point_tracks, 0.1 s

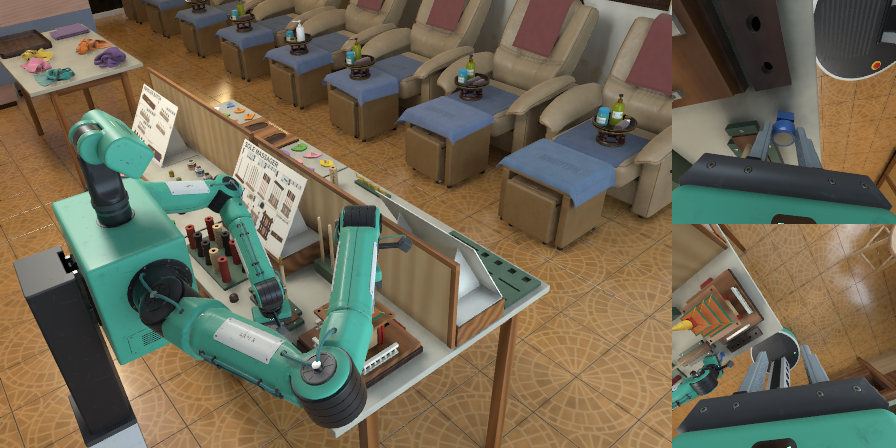R 63 168 1306, 7 81 58, 27 54 -80, 48. L -191 326 1831, -1 64 77, -97 19 -17, 33. Base. Camera 2166, -7 -82 -57
0: (361.5, 256.6, 1.237)
1: (359.0, 289.6, 1.333)
2: (368.7, 309.6, 1.279)
10: (270.1, 308.5, 1.739)
11: (264.6, 330.9, 1.827)
12: (281.5, 327.1, 1.836)
base: (0.000, 0.000, 0.000)

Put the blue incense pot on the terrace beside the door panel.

0: (361.4, 256.6, 1.237)
1: (359.0, 289.6, 1.333)
2: (368.6, 309.6, 1.279)
10: (268.5, 298.0, 1.716)
11: (264.7, 320.9, 1.805)
12: (278.6, 317.8, 1.812)
